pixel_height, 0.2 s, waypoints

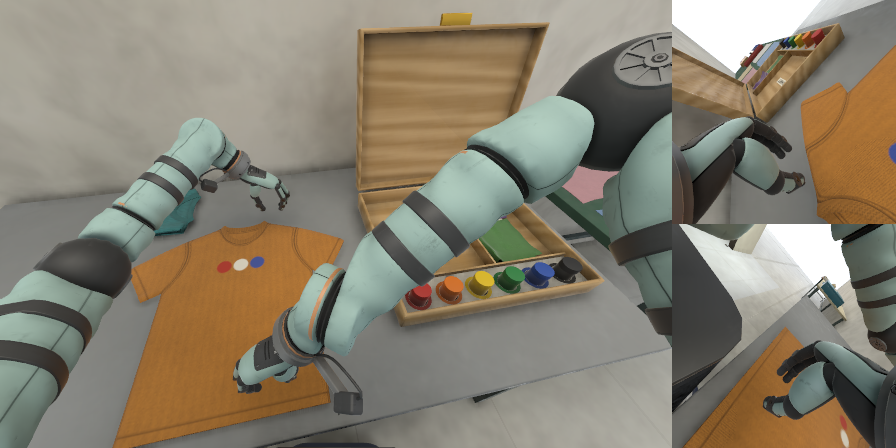R -93 422 86, 0 100 0, -99 0 -17, 30, tips 13 18 104, 18 61 105, 3 61 105. L -160 422 462, 0 100 0, -98 0 -18, 31, tips 12 -18 105, 18 -61 106, 4 -61 105. Base. Head 0 35. Camera 508, 0 72 69, 100 0 0

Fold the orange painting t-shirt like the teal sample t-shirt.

R276385061500499500501t500500500i500500500 L273213061500500500501t500500500i500500500m500500500 B500500500 E501500
